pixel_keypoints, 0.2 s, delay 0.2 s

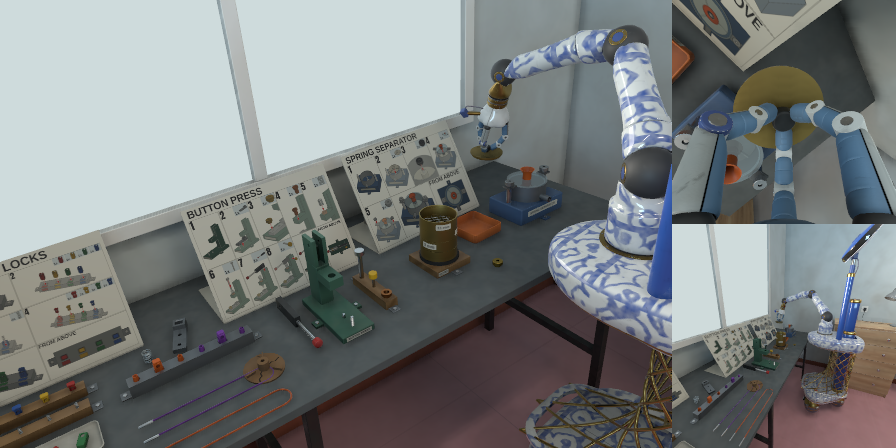R 476 -247 1693, 0 73 68, 57 -56 60, 16, tips 0 -16 145, 13 8 145, -15 9 145. Base. Camera 828, -11 -88 -47

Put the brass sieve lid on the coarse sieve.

R649345452639400454641395451t500518490i479488486m521486486 B500500500
